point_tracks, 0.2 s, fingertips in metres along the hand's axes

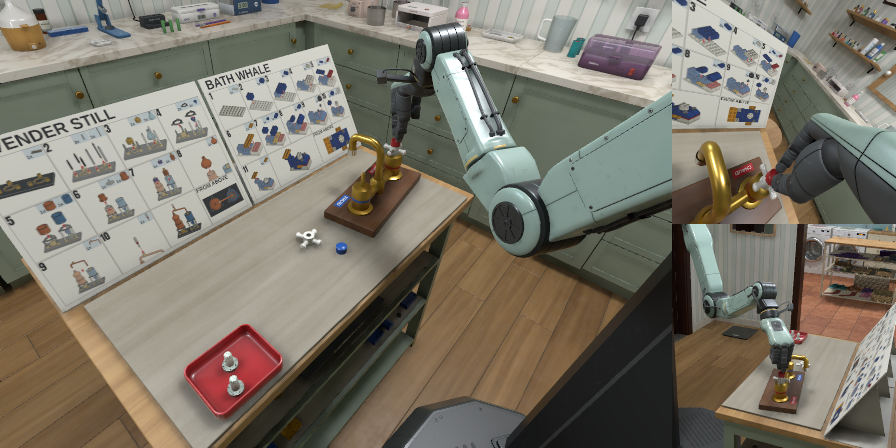R 150 -224 892, -4 73 68, -5 -68 73, 0, tips 20 42 149, 22 65 151, 8 52 89, -13 49 80. Base. Camera 561, 4 -76 -65
0: (405.6, 80.5, 0.811)
1: (398.0, 132.1, 0.885)
2: (396.6, 128.0, 0.899)
3 thumb: (0.020, 0.042, 0.149)
4 index: (0.022, 0.065, 0.151)
5 middle: (0.008, 0.052, 0.089)
6 ring: (-0.013, 0.049, 0.080)
base: (0.000, 0.000, 0.000)

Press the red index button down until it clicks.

0: (405.6, 80.5, 0.811)
1: (398.1, 132.1, 0.885)
2: (396.6, 127.9, 0.900)
3 thumb: (0.020, 0.046, 0.149)
4 index: (0.023, 0.062, 0.151)
5 middle: (0.008, 0.052, 0.090)
